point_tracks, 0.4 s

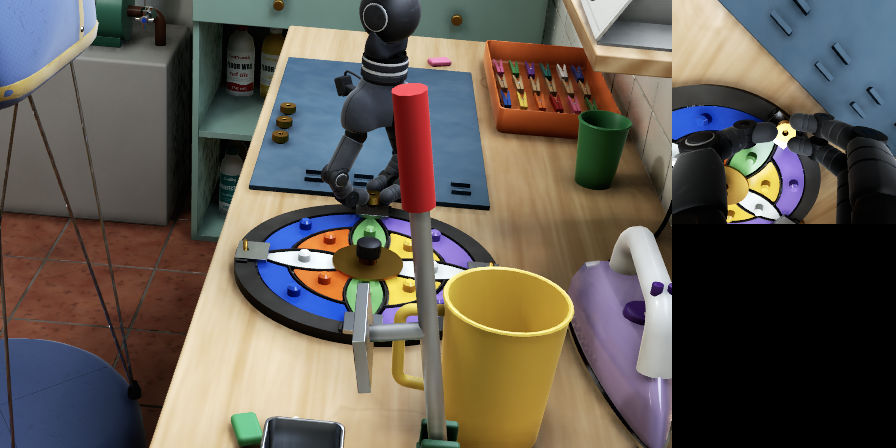R 47 -32 1494, -8 88 47, 80 -22 55, 12, tips 0 -19 159, 15 16 159, -15 15 159. Base. Camera 1522, 7 -89 -46
0: (378.3, 117.4, 1.438)
1: (360.5, 202.0, 1.485)
2: (379.0, 197.0, 1.503)
3: (0.000, -0.019, 0.159)
4: (0.015, 0.016, 0.159)
5: (-0.015, 0.015, 0.159)
base: (0.000, 0.000, 0.000)

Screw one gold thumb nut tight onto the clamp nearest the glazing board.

0: (378.8, 116.6, 1.439)
1: (363.4, 198.0, 1.495)
2: (378.1, 199.8, 1.494)
3: (0.000, -0.018, 0.159)
4: (0.015, 0.016, 0.160)
5: (-0.015, 0.014, 0.159)
